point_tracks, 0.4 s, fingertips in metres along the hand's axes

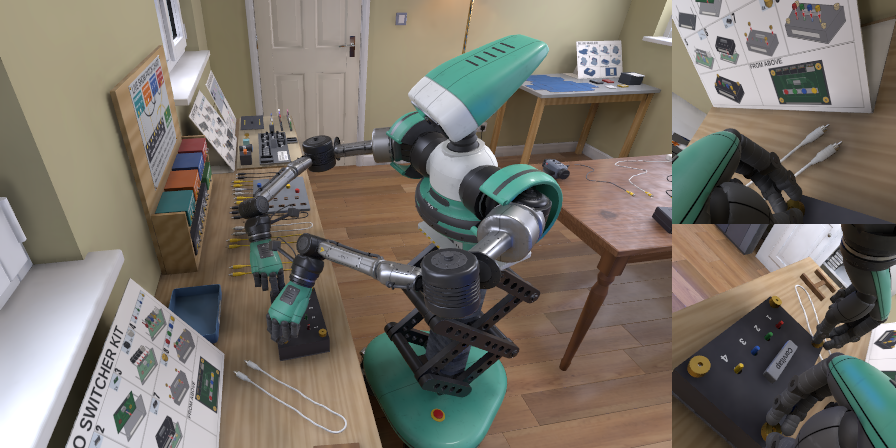R -161 171 1083, -1 84 53, 38 50 -78, 3, tips 15 37 124, 24 56 125, 6 55 123, -10 40 66, -21 39 59. L -122 257 951, -3 84 54, 53 -44 72, 2, tips 16 -37 124, 24 -57 126, 6 -52 123, -10 -40 66, -21 -39 59. Base. Camera 805, 1 -84 -54
0: (270.9, 251.1, 1.019)
1: (273.1, 285.0, 1.092)
2: (275.4, 290.4, 1.074)
3 thumb: (0.015, 0.037, 0.124)
4 index: (0.024, 0.056, 0.125)
5 middle: (0.006, 0.055, 0.123)
6 ring: (-0.010, 0.040, 0.066)
7 little: (-0.021, 0.039, 0.059)
10: (280.1, 294.6, 0.887)
11: (285.5, 330.3, 0.959)
12: (279.5, 336.4, 0.943)
13 thumb: (0.016, -0.037, 0.124)
14 index: (0.024, -0.057, 0.126)
15 middle: (0.006, -0.052, 0.123)
16 ring: (-0.010, -0.040, 0.066)
17 little: (-0.021, -0.039, 0.059)
base: (0.000, 0.000, 0.000)

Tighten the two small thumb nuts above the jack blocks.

0: (271.4, 252.7, 1.023)
1: (276.9, 286.2, 1.098)
2: (272.8, 292.1, 1.078)
3 thumb: (0.015, 0.037, 0.125)
4 index: (0.024, 0.057, 0.125)
5 middle: (0.007, 0.058, 0.127)
6 ring: (-0.010, 0.041, 0.066)
10: (281.3, 297.5, 0.887)
11: (289.6, 334.5, 0.955)
12: (278.4, 336.8, 0.949)
13 thumb: (0.015, -0.037, 0.125)
15 middle: (0.007, -0.061, 0.127)
